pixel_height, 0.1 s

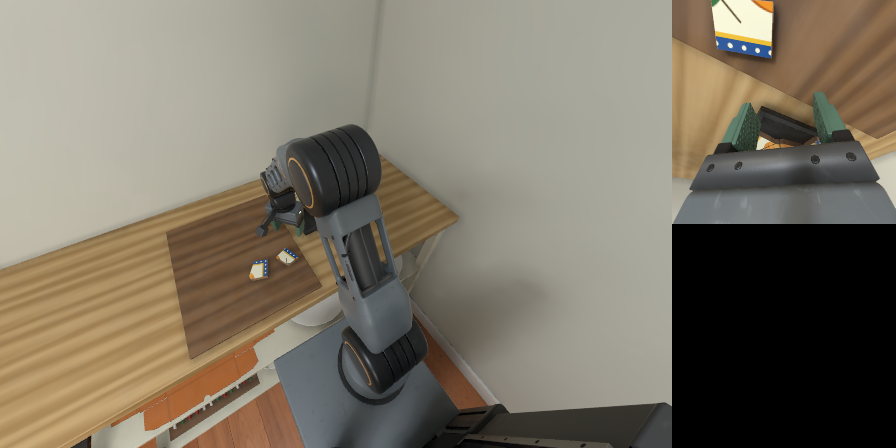R -149 584 479, 0 100 1, -95 0 30, 67. Base. Camera 646, 0 76 64, 100 0 0

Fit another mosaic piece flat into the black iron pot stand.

R286239059499531500500 B500500500
